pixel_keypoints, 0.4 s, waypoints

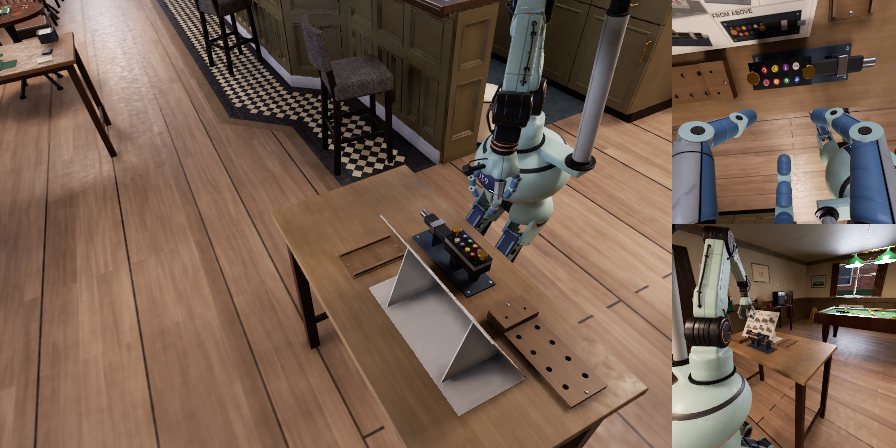R 402 -66 1130, 7 74 67, 19 -67 72, 70, tips 0 -43 146, 37 21 147, -37 22 146. Base. Camera 1003, -8 -74 -67

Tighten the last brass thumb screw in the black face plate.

done
